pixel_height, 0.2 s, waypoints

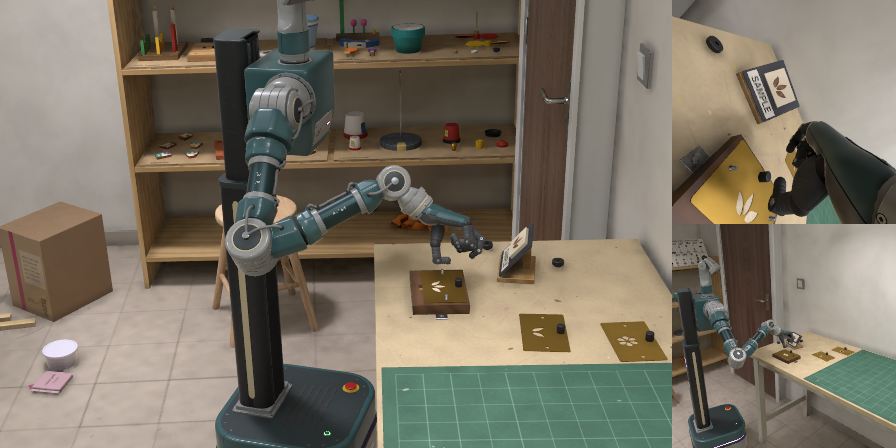R 230 891 1815, 19 88 -43, 98 -14 14, 24, tips 16 20 106, 16 74 108, 6 43 74, -10 40 66, -21 39 60. Base. Camera 960, -1 40 92, 100 4 0

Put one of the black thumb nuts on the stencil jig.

R462258070505483491501t500500500i500500500m500500499r500500500l500500500 B500500500
